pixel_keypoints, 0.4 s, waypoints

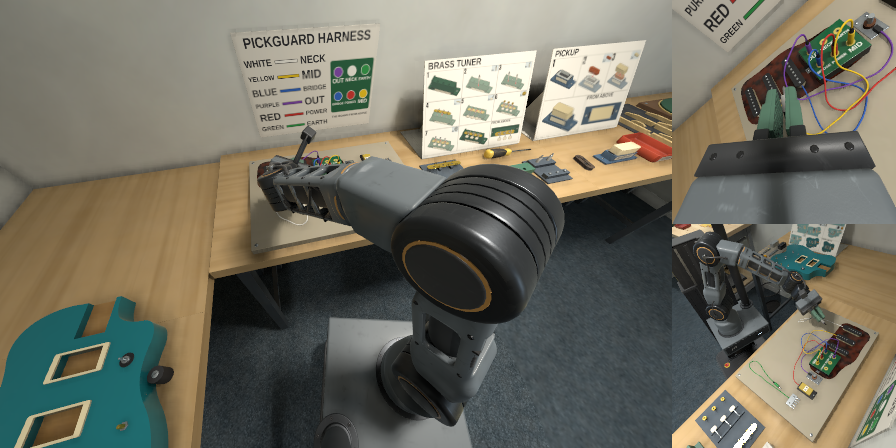R -106 -155 600, 0 -46 89, 95 27 14, 8. Base. Camera 493, 0 -61 -79

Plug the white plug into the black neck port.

R456370509472386528476395519 B500500500
